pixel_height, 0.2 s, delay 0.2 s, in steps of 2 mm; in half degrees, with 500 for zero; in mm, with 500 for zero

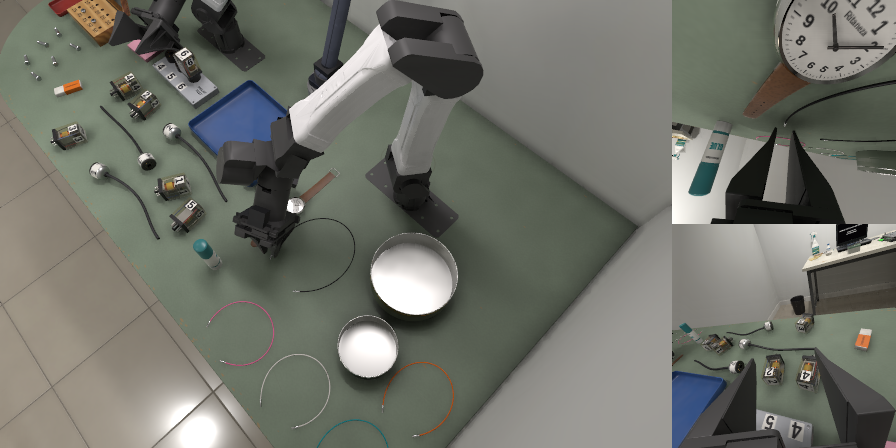R -482 678 752, -43 26 -87, -88 9 46, 75. L -158 773 311, -26 73 -63, 92 0 -39, 19. Camera 1593, -4 90 42, 100 5 0

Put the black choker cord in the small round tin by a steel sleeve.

L271250407500500500497
